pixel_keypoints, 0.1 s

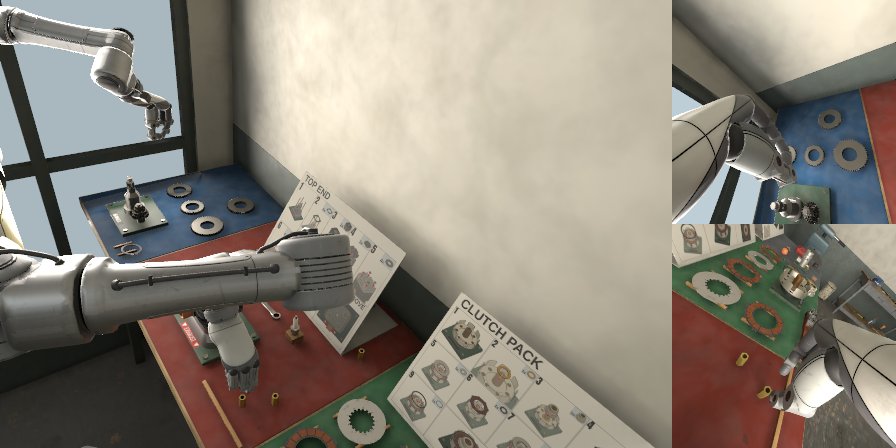R -190 320 947, -11 81 58, 54 54 -65, 13, tips 15 30 134, 16 71 135, 7 47 80, -11 43 71. L -480 -237 1260, -11 81 58, -40 49 -77, 0, tips 19 -44 122, 20 -58 123, 7 -47 74, -11 -45 65. Base. Camera 1757, 11 -81 -58

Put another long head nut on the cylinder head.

R409683504406732501411746506t500500500i500500500m500500500r500500500 L319306500t500498499i501502499m500500500r500500501 B500500500
